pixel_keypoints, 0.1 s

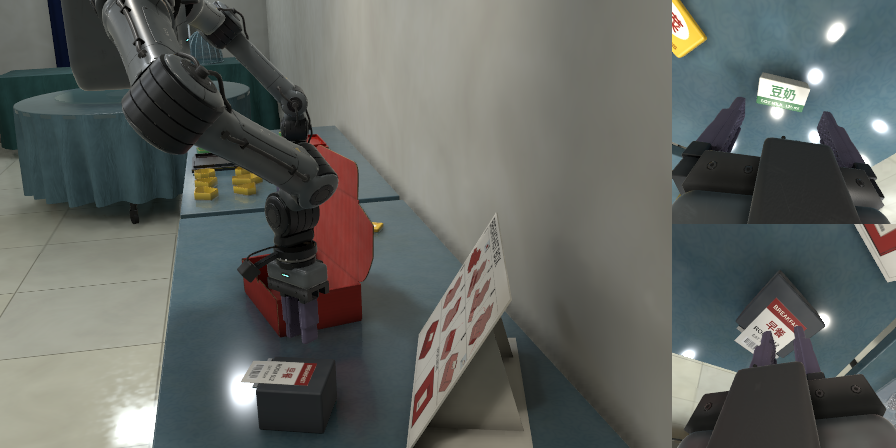R -56 177 1277, 6 95 31, 71 18 -68, 26. L -106 -67 2210, 4 95 29, -83 20 -52, 94. Base. Camera 1479, -4 -95 -30

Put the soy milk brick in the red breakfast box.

R460557500 L460402500445469500479458500 B500500500
